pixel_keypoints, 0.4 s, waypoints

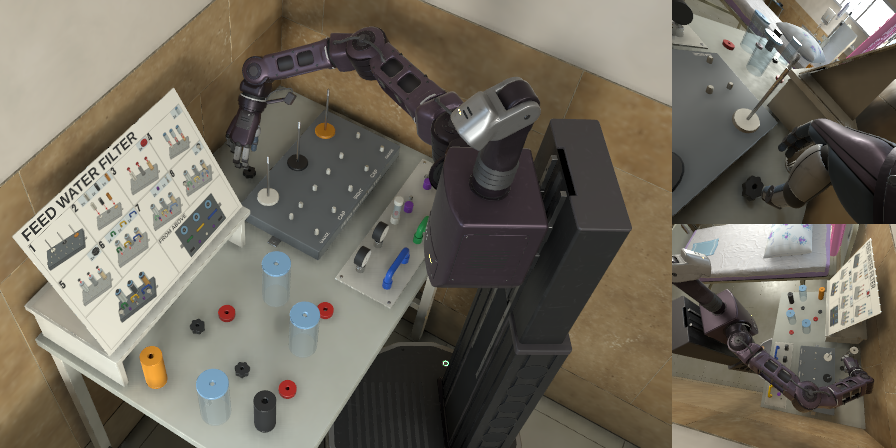R -201 -156 1845, -7 60 80, -36 73 -58, 46, tips 13 10 104, 20 69 105, 5 68 105, -8 34 56, -18 33 50. Base. Camera 1475, 7 -60 -80

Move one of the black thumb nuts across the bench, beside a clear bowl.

R412369533418408530407433533t500500500i500500500m500500500r500500500l500500500 B500500500
